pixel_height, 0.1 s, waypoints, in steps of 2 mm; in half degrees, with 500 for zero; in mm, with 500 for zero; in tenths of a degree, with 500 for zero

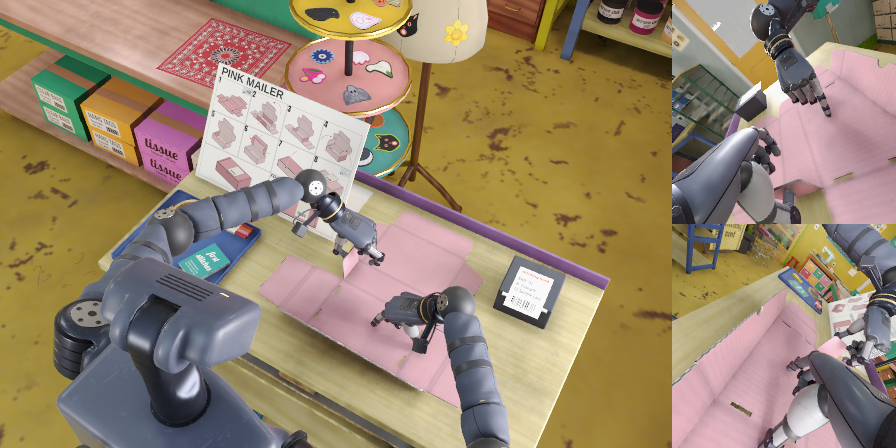R 147 1318 798, 0 100 2, -83 -1 56, 72, tips 15 -13 123, 16 105 124, 6 44 75, -10 40 66, -21 39 60. L 68 1282 968, 10 99 -4, -91 11 39, 31, tips 16 -15 107, 16 -79 108, 6 -44 74, -10 -41 66, -21 -39 59. Base. Camera 2190, 1 76 64, 100 -1 0

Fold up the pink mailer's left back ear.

R396341425498498500485t499514504i505487504m499500500r499500500l501499501 L371269450502500503499t500500500i499500499m500500500l500500500 B500500500
